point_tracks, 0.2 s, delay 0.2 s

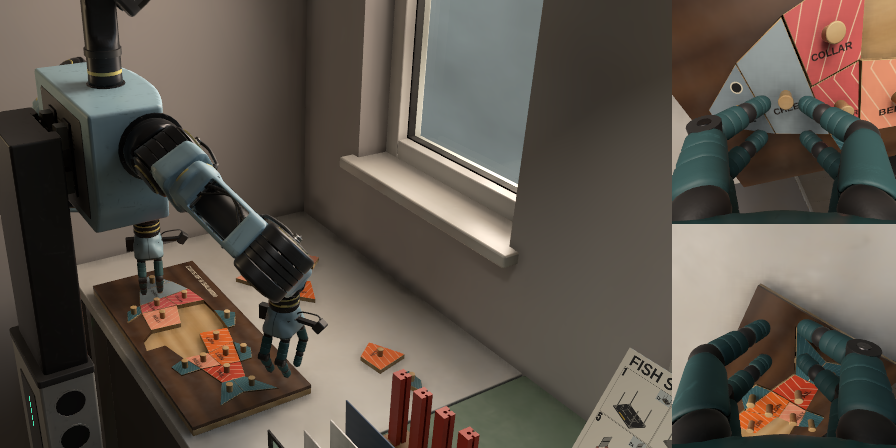R -103 274 1636, -3 90 44, -46 38 -80, 23, tips 19 -19 131, 19 20 131, -19 20 131, -19 -20 131. L -433 139 1945, -3 89 45, 23 44 -87, 23, tips 19 20 131, 19 -19 131, -19 -24 131, -19 24 131. Base. Camera 1872, 3 -90 -44
0: (283.1, 310.3, 1.583)
1: (288.4, 356.4, 1.654)
2: (277.4, 367.6, 1.619)
3: (0.019, -0.019, 0.131)
4: (0.019, 0.020, 0.131)
5: (-0.019, 0.020, 0.131)
6: (-0.019, -0.020, 0.131)
10: (146.6, 236.8, 1.892)
11: (150.8, 286.8, 1.927)
12: (150.1, 277.6, 1.964)
13: (0.019, 0.020, 0.131)
14: (0.019, -0.019, 0.131)
15: (-0.019, -0.024, 0.131)
16: (-0.019, 0.024, 0.131)
base: (0.000, 0.000, 0.000)

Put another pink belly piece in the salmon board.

0: (283.1, 310.3, 1.583)
1: (288.3, 356.5, 1.653)
2: (277.3, 367.6, 1.619)
3: (0.019, -0.020, 0.131)
5: (-0.019, 0.021, 0.131)
6: (-0.019, -0.021, 0.131)
10: (169.6, 224.8, 1.912)
11: (173.2, 274.3, 1.948)
12: (172.4, 265.8, 1.983)
13: (0.019, 0.020, 0.132)
14: (0.019, -0.020, 0.131)
15: (-0.019, -0.020, 0.131)
16: (-0.019, 0.020, 0.131)
